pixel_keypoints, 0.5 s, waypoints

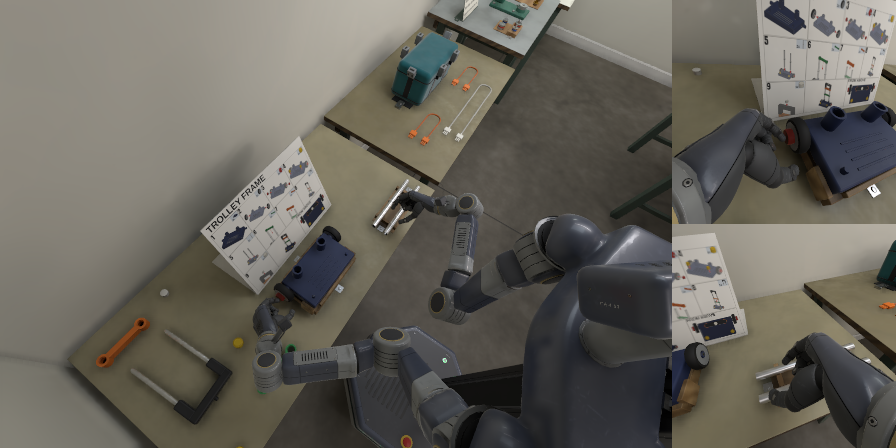R 214 -36 1112, -67 54 50, -35 -83 43, 28, tips 15 17 125, 15 76 125, 6 43 74, -10 40 66, -21 39 60. L -155 245 953, 41 -10 91, 80 52 -31, 27, tips 15 -18 124, 14 -76 125, 6 -44 74, -10 -41 66, -21 -39 59. Base. Camera 1016, 10 -49 -87

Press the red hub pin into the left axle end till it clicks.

R589452502563490503559476500t500501499i500500500m500500500r500500500l500500500 L417657488448638492438627488t500500500i506505501m500500500r500500500l500500500 B500499498
